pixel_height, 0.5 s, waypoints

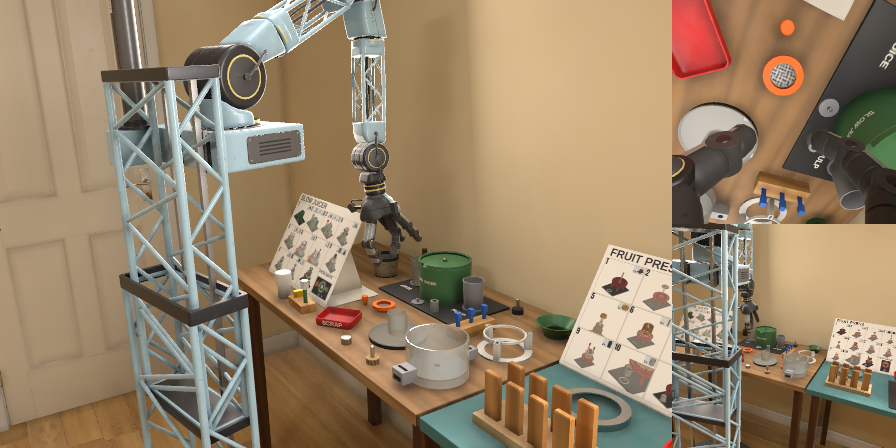R 115 530 1654, 12 99 -5, 66 -4 75, 49, tips 0 -37 176, 30 123 158, 0 35 178, -30 125 157. Camera 707, -1 25 97, 100 5 0

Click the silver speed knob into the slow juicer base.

R352301098491519492501t500500500i500503498m500500500r500500500
